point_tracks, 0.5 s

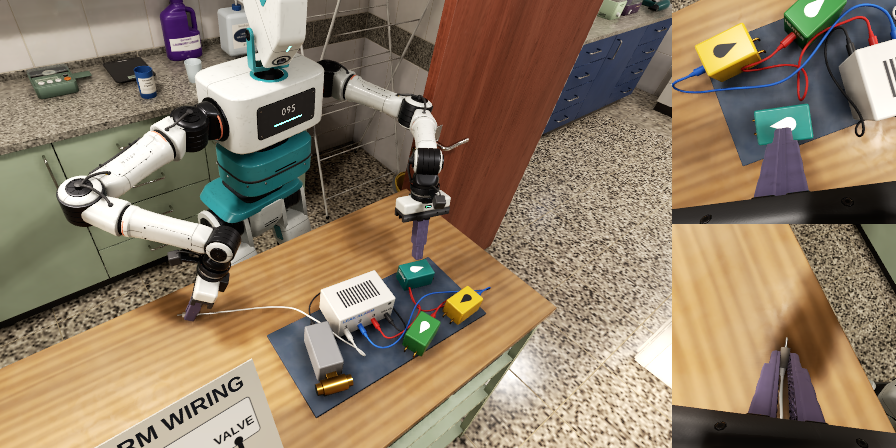R -352 215 1056, -46 67 59, -8 -69 72, 11. L 214 78 1142, 0 86 50, -93 18 -31, 0. Base. Camera 919, 8 -73 -68
0: (204.0, 282.4, 0.986)
1: (189.1, 316.9, 1.045)
2: (191.2, 306.2, 1.067)
10: (420.9, 212.5, 1.082)
11: (413.1, 253.3, 1.139)
12: (419.8, 251.8, 1.145)
base: (0.000, 0.000, 0.000)

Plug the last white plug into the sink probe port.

0: (204.4, 273.8, 0.965)
1: (189.5, 307.6, 1.028)
2: (190.9, 300.7, 1.042)
10: (420.7, 212.8, 1.082)
11: (412.9, 253.6, 1.139)
12: (419.7, 252.0, 1.145)
